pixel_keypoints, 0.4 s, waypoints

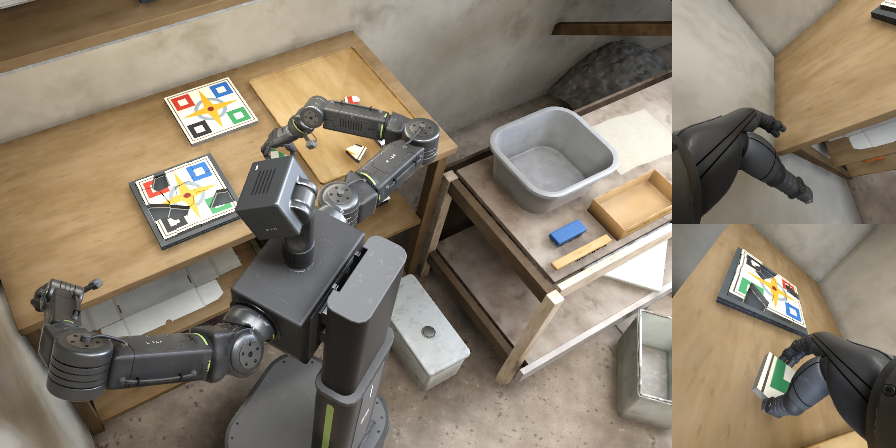R -160 -186 1899, -5 59 80, -100 -3 -4, 49, tips 13 6 104, 20 67 106, 5 68 105, -9 35 47, -18 34 43. L -630 194 1531, -5 59 81, 76 54 -35, 79, tips 13 7 104, 20 -85 106, 5 -85 105, -8 -34 55, -18 -33 50. Base. Camera 1492, 6 -59 -80

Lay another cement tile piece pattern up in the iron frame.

R420368488430406494413418484t500516498i499492499m500492498r501499500l501499501 L212584500239642501215606499t500501500i500501500m500500500r500500499l499500499 B500500500
